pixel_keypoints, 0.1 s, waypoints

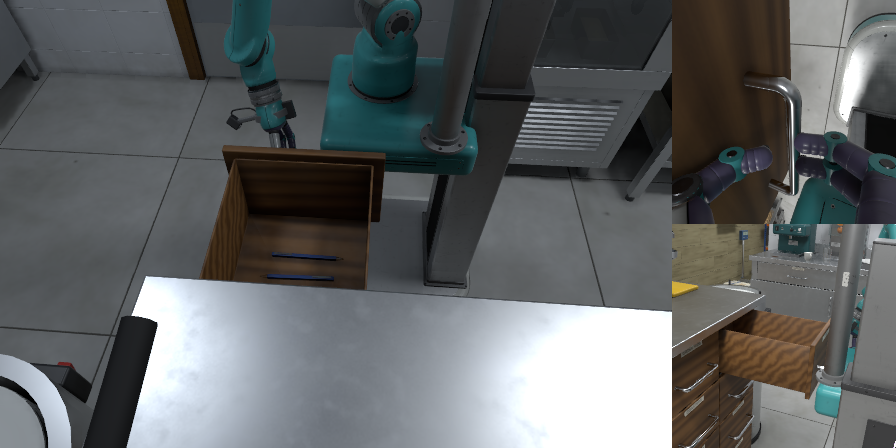R -95 -119 970, 25 86 44, 9 -47 88, 14, tips 0 -15 108, 10 13 109, -10 14 109. Camera 1509, -2 -60 -80

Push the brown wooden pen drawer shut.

R426361451443456453447444455i500500500m500500500
